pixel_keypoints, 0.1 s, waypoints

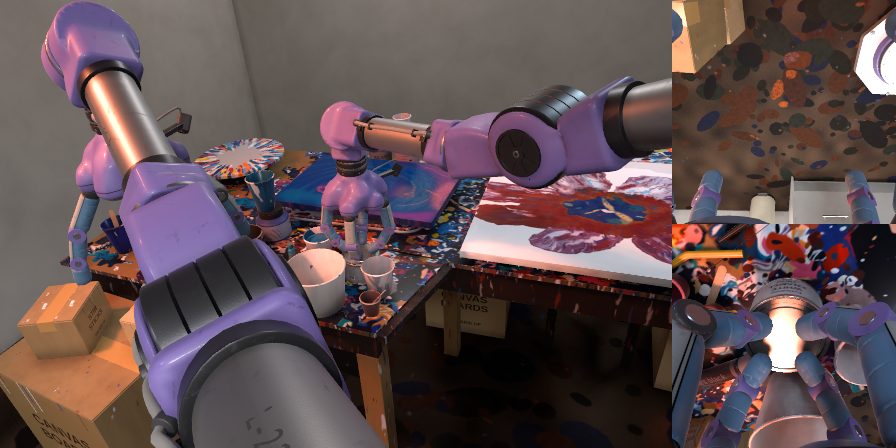R 51 47 1047, 11 84 53, -22 54 -81, 34, tips 0 -27 177, 26 1 176, 1 26 177, -29 0 178. L -239 34 685, 13 85 51, 92 -29 25, 195, tips 0 110 179, 110 0 179, 0 -110 179, -110 0 179. Camera 652, -13 -85 -51

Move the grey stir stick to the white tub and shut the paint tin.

R517446490527496519516547460t500462502i543498503m497542503r468500501 L300420502403502502249571502
